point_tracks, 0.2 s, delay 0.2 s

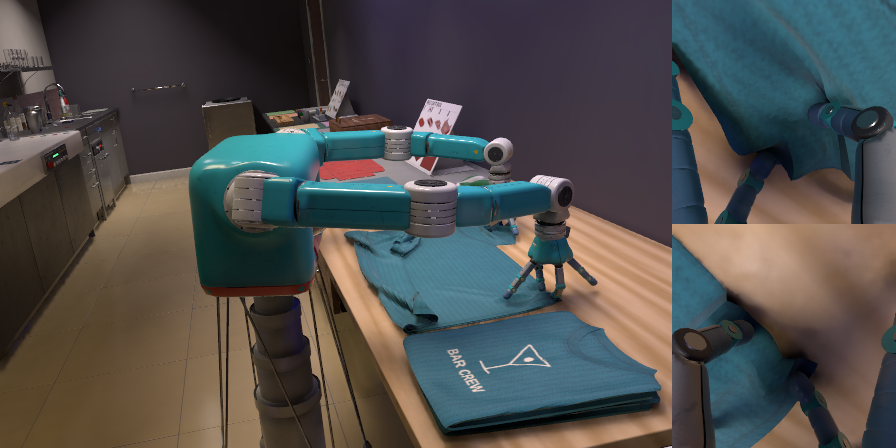R 445 143 1255, 11 95 29, 13 28 -95, 37, tips 0 -38 124, 94 0 111, 0 13 118, -94 0 111. L 464 7 1701, 10 95 28, -98 15 -14, 36, tips 0 32 123, 92 0 112, 0 -18 121, -95 0 109. Base. Camera 1357, -11 -95 -29
0: (549.2, 237.3, 1.220)
1: (543.2, 286.6, 1.282)
2: (556.0, 297.3, 1.228)
3: (0.000, -0.038, 0.124)
4: (0.094, 0.000, 0.111)
5: (0.000, 0.013, 0.118)
6: (-0.094, 0.000, 0.111)
10: (498.6, 184.2, 1.668)
11: (490.4, 227.1, 1.697)
12: (509.2, 224.1, 1.705)
13: (0.000, 0.032, 0.123)
14: (0.092, 0.000, 0.112)
15: (0.000, -0.018, 0.121)
16: (-0.095, 0.000, 0.109)
base: (0.000, 0.000, 0.000)

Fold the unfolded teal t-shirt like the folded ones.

0: (549.1, 238.7, 1.223)
1: (546.9, 291.2, 1.267)
2: (551.4, 295.0, 1.248)
3: (0.000, -0.018, 0.117)
4: (0.086, 0.000, 0.117)
5: (0.000, -0.016, 0.110)
6: (-0.084, 0.000, 0.117)
10: (498.2, 185.8, 1.669)
11: (493.7, 228.1, 1.700)
12: (504.8, 226.3, 1.705)
13: (0.000, 0.026, 0.123)
14: (0.096, 0.000, 0.109)
15: (0.000, -0.026, 0.123)
16: (-0.096, 0.000, 0.108)
base: (0.000, 0.000, 0.001)
